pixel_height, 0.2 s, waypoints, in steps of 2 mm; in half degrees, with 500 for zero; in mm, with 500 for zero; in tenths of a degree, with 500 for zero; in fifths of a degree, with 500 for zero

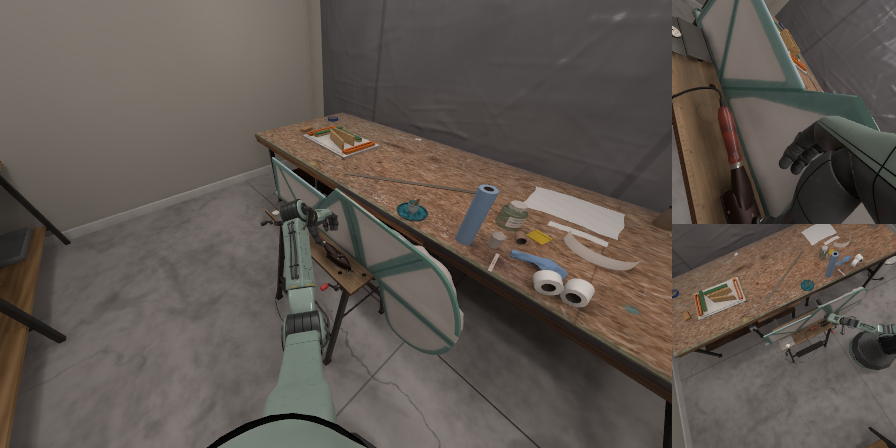R -47 643 687, 28 96 2, 29 -10 95, 66, tips 20 14 148, 27 97 150, 5 103 150, -16 98 145. Base. Head -31 40. Camera 1558, 0 65 76, 100 0 0

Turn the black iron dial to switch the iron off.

R323236457496490486495t500501500i500498500m500496500r500500500 B500500500 E496502
